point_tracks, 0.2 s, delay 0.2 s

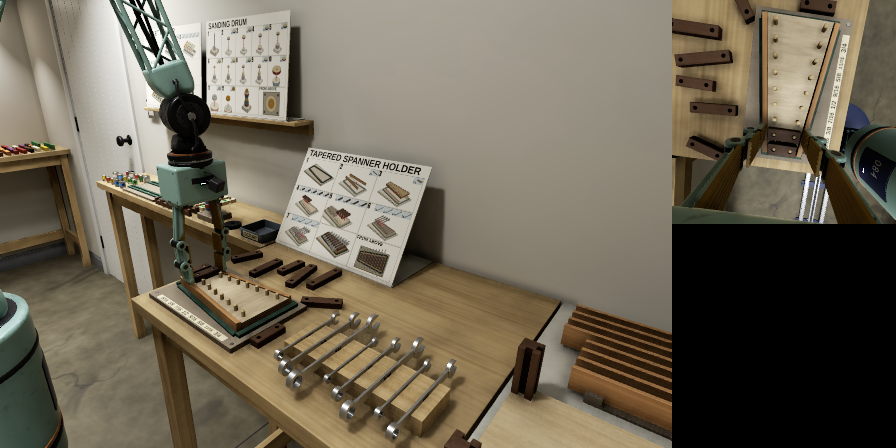R -303 96 961, 1 94 34, -66 26 -71, 71. Base. Camera 481, -1 -94 -34
0: (197.1, 215.4, 0.920)
1: (220.4, 258.4, 0.993)
2: (185.3, 271.7, 0.929)
base: (0.000, 0.000, 0.000)

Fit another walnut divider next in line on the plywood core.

0: (205.7, 203.9, 0.871)
1: (232.1, 249.0, 0.949)
2: (190.7, 264.5, 0.875)
